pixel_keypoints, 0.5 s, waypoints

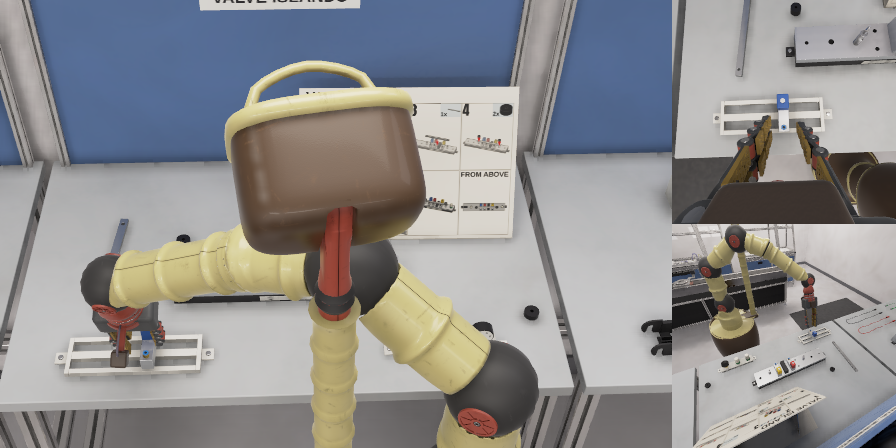R -327 192 1611, -3 39 92, 100 -3 4, 40. Base. Camera 1386, 1 -70 -72

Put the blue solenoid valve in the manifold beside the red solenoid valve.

R298650528292680526327679526 B500500500
